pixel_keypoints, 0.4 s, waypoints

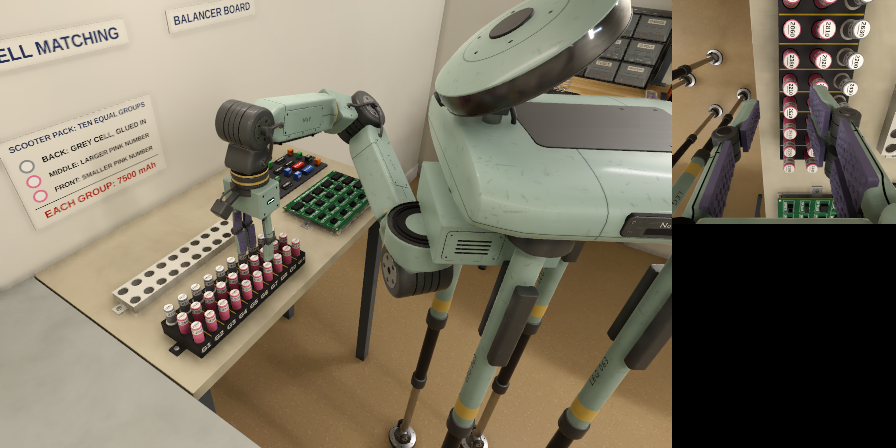R -150 43 807, -4 80 60, -84 -35 42, 43. Base. Camera 668, 4 -80 -60

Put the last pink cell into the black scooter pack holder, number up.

R434424428463529419414494451 B500500500
